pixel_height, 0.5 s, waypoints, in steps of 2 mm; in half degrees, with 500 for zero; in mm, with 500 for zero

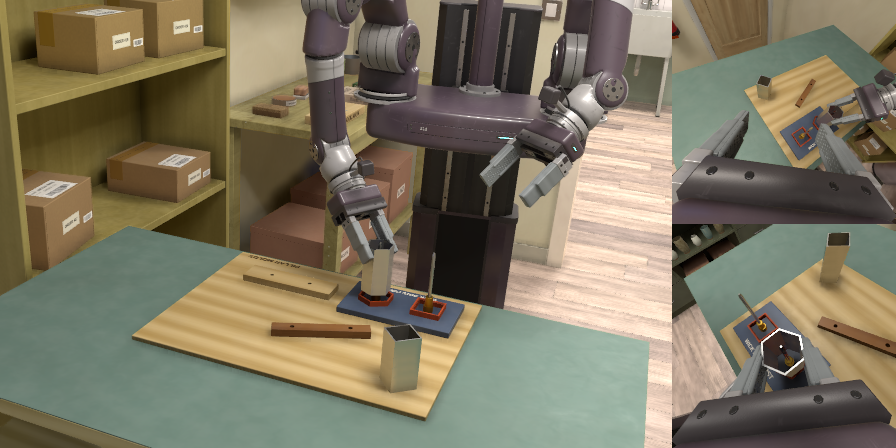R 108 569 1292, 43 71 -56, -79 0 -62, 48. L 302 399 1197, -67 66 -33, -44 0 90, 94. Camera 1544, 2 37 93, 100 -6 0

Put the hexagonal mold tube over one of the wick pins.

R378254485500500500494 L507185573
